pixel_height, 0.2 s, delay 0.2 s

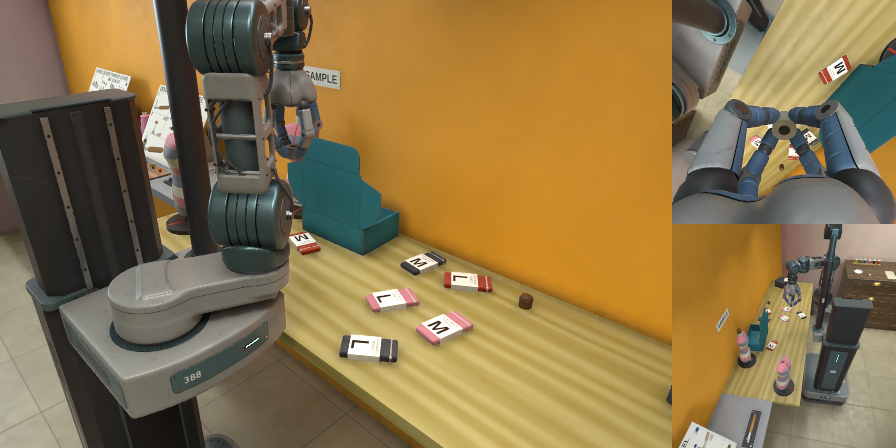R -91 302 974, 0 100 0, 81 0 59, 23, tips 0 -21 156, 21 0 157, 0 21 156, -21 0 156. Base. Camera 634, 0 44 90, 100 1 0

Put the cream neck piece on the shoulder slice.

R288143338501505501485t500523487i464500476m500464476r535500476 B500500500
